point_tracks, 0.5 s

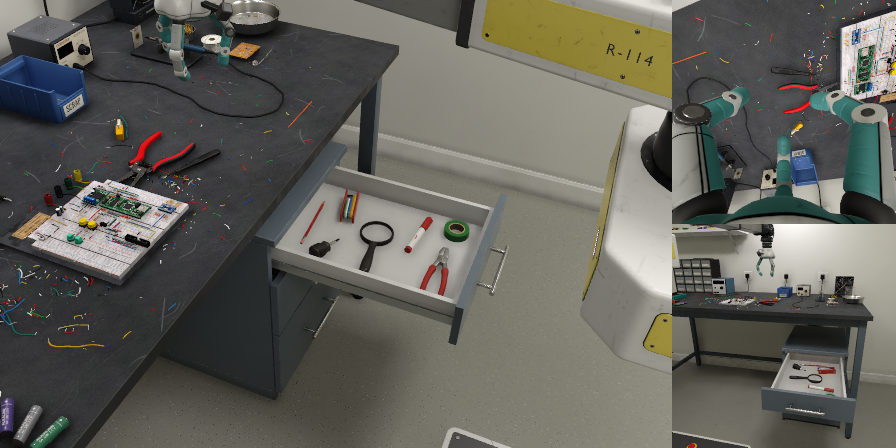R -241 -271 1143, -3 76 65, -93 22 -30, 73, tips 0 -51 147, 35 20 144, -36 20 144. Camera 1106, 2 -76 -65
0: (183.2, -8.4, 1.065)
1: (218.4, 57.6, 1.157)
2: (163.7, 65.6, 1.129)
3: (0.000, -0.051, 0.147)
4: (0.035, 0.020, 0.144)
5: (-0.036, 0.020, 0.144)

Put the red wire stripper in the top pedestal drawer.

0: (141.3, -13.7, 1.077)
1: (171.7, 56.2, 1.157)
2: (132.7, 55.4, 1.154)
3: (0.000, -0.032, 0.134)
4: (0.025, 0.014, 0.133)
5: (-0.025, 0.015, 0.133)
